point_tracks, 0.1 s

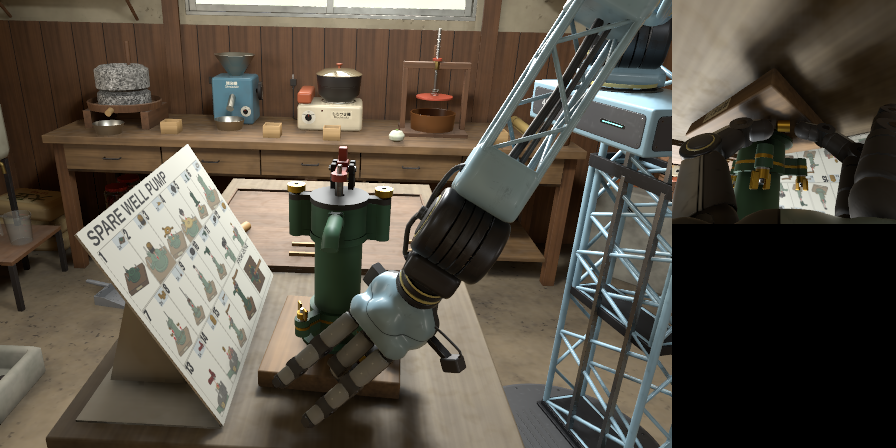R 34 197 787, -36 66 66, -71 25 -65, 25, tips 0 -25 158, 30 122 159, 0 23 160, -30 125 157. Base. Camera 1392, 2 -93 -37
0: (396.0, 314.7, 0.708)
1: (369.9, 354.9, 0.802)
2: (347.9, 368.3, 0.772)
3: (0.000, -0.025, 0.158)
4: (0.030, 0.122, 0.159)
5: (0.000, 0.023, 0.160)
6: (-0.030, 0.125, 0.157)
base: (0.000, 0.000, 0.000)

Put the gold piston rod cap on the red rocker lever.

0: (396.1, 314.5, 0.708)
1: (369.6, 355.0, 0.801)
2: (348.4, 367.9, 0.772)
3: (0.000, -0.024, 0.158)
4: (0.030, 0.125, 0.156)
5: (0.000, 0.022, 0.160)
